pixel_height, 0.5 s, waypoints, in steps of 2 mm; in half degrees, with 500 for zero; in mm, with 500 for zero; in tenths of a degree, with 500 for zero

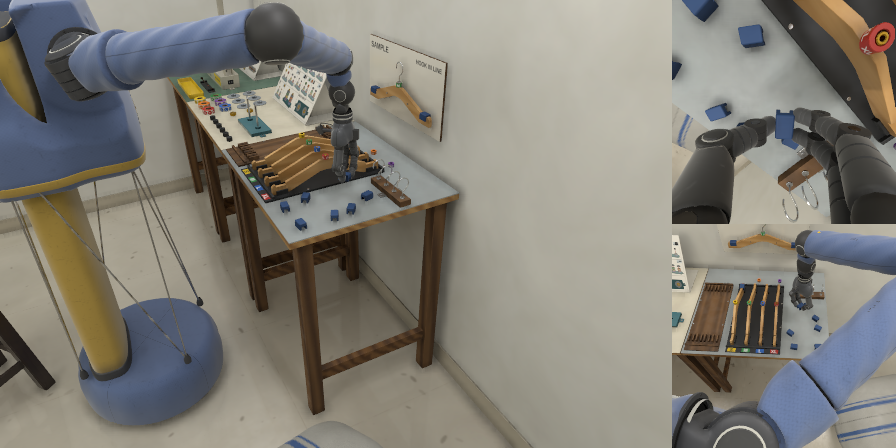R 0 741 1450, 0 100 0, 38 0 93, 18, tips 0 -20 176, 15 21 178, -15 20 178. Base. Camera 1651, -2 54 84, 100 4 0

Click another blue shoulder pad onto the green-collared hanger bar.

R346150470498469496485t500518493i500486495m500484495 B500500500
